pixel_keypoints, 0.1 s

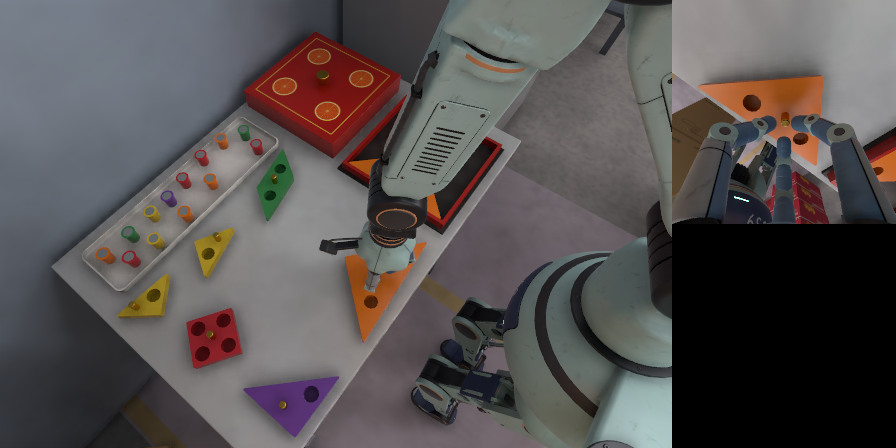R 78 81 718, 0 47 88, 40 -81 43, 21, tips 0 -19 146, 16 9 146, -16 9 146. Base. Camera 1514, -1 -47 -88

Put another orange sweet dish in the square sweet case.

R548525515t500500500i500500500m501499500 B500500500
